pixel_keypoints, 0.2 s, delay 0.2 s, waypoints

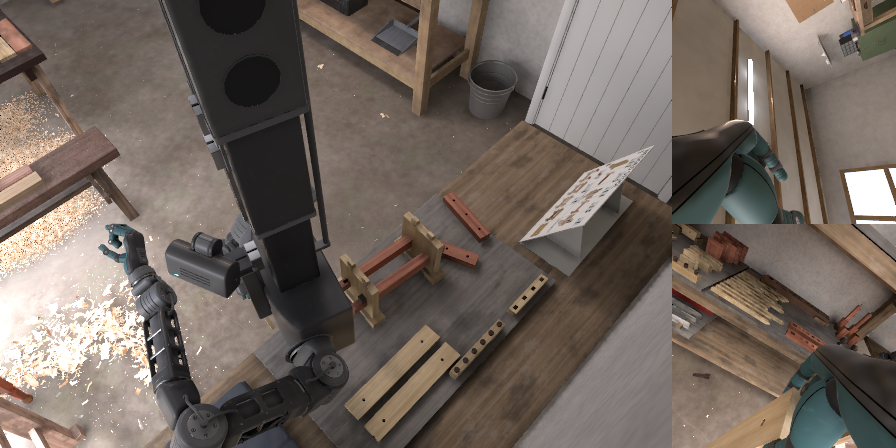R -325 264 1943, 6 55 83, 59 65 -48, 34, tips 15 14 124, 15 81 125, 6 45 62, -10 43 55. L -578 35 1297, -93 -27 24, -29 96 -6, 22, tips 16 -21 124, 15 -72 125, 7 -43 74, -10 -40 66. Base. Camera 2323, -6 -56 -83

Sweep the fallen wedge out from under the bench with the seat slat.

R423594521426610518432621522t501522496i502479497m500499501r500499501 L312539500 B500500500
